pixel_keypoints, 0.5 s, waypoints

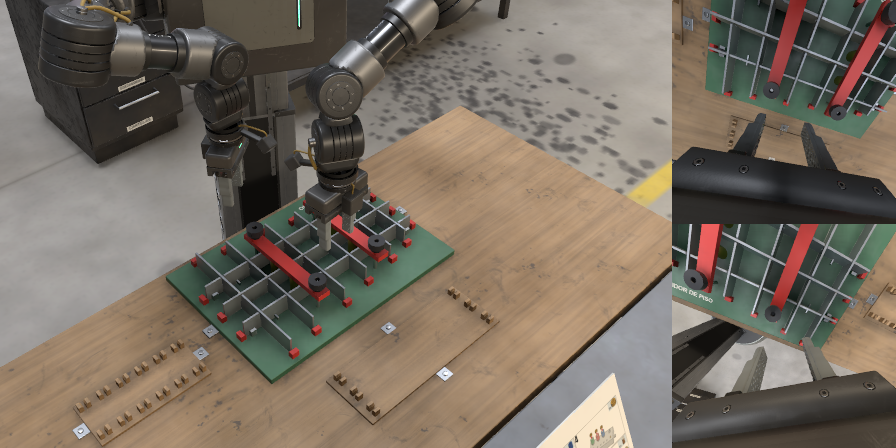R -196 -65 1440, 0 74 67, -19 66 -73, 50. L 1 18 1352, -1 74 67, 67 -50 55, 50. Base. Camera 1124, 1 -74 -68

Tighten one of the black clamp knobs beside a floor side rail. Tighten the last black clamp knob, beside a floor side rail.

R369341469382404471371438470 L519396477530463479504493478 B500500500
